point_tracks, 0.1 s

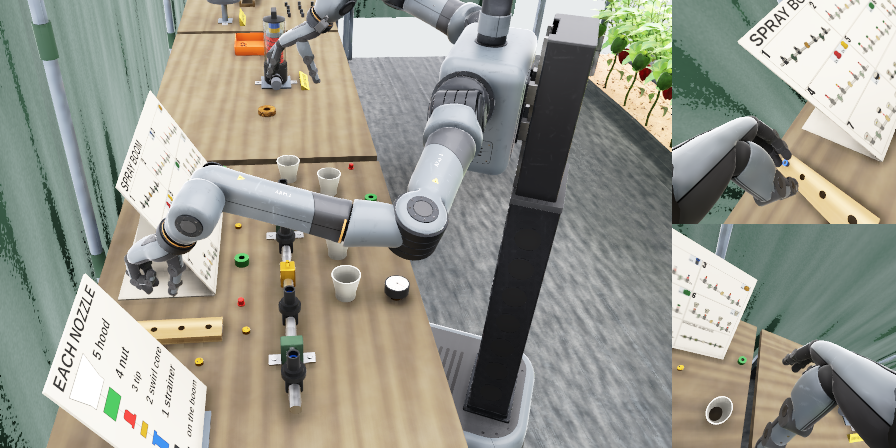R -103 -363 1555, -2 82 57, -94 -22 27, 96, tips 17 -13 122, 29 106 123, 6 107 125, -18 107 121. L -309 108 1135, -1 82 57, 94 20 -27, 26, tips 16 -26 124, 25 -68 125, 6 -68 125, -13 -40 66. Base. Camera 1716, 2 -82 -57
0: (291.6, 24.3, 1.486)
1: (314.6, 77.2, 1.539)
2: (270.7, 69.9, 1.571)
3: (0.017, -0.013, 0.122)
4: (0.029, 0.106, 0.123)
5: (0.006, 0.107, 0.125)
6: (-0.018, 0.107, 0.121)
10: (150.2, 229.0, 1.066)
11: (172.0, 287.1, 1.128)
12: (149.7, 281.2, 1.141)
13: (0.016, -0.026, 0.124)
14: (0.025, -0.068, 0.125)
15: (0.006, -0.068, 0.125)
16: (-0.013, -0.040, 0.066)
base: (0.000, 0.000, 0.000)

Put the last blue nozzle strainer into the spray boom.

0: (291.5, 24.3, 1.486)
1: (314.5, 77.2, 1.539)
2: (270.6, 70.0, 1.571)
10: (126.5, 242.0, 1.074)
11: (148.9, 299.1, 1.136)
12: (126.6, 293.2, 1.148)
